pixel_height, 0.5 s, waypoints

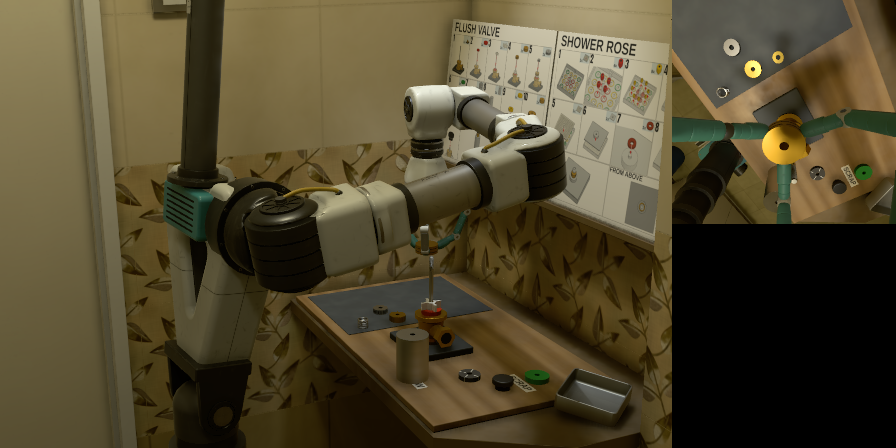R 160 562 1704, 0 100 1, 79 0 -62, 35, tips 0 -23 167, 21 12 167, -21 12 167. Camera 727, -1 27 96, 100 2 0

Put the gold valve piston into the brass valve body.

R430261179498500500486t500505497i493496497m507496496
